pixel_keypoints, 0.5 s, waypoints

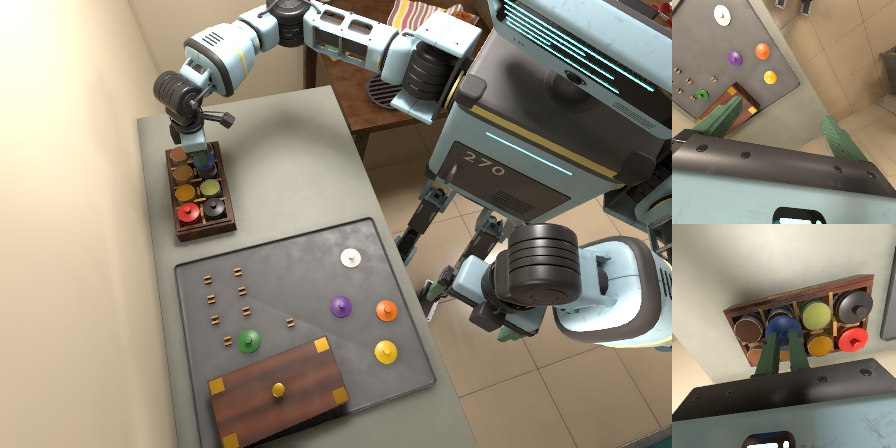R -330 -166 977, -7 45 89, 28 87 -41, 14. L 204 137 611, -8 45 89, 86 49 -16, 110. Base. Camera 946, 8 -45 -89

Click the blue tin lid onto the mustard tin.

R354349507365392503366402509 L666596499669665498593599499 B500500500
